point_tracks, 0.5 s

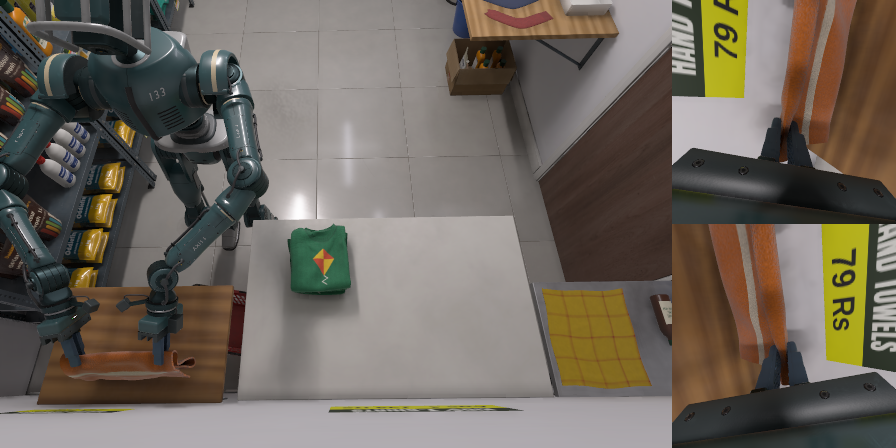R -627 328 869, 16 97 20, 9 19 -98, 11. L -422 322 865, -11 97 20, 11 -19 98, 10. Base. Camera 1182, -2 -40 -92
0: (61.2, 312.8, 0.845)
1: (80.7, 354.5, 0.884)
2: (72.9, 361.7, 0.854)
10: (161.0, 310.5, 0.841)
11: (163.9, 352.8, 0.880)
12: (156.6, 359.8, 0.850)
base: (0.000, 0.000, 0.000)

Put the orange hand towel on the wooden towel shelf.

0: (78.2, 301.9, 0.902)
1: (94.3, 343.3, 0.934)
2: (87.8, 348.6, 0.906)
10: (172.6, 299.8, 0.897)
11: (173.2, 341.7, 0.929)
12: (167.1, 347.0, 0.902)
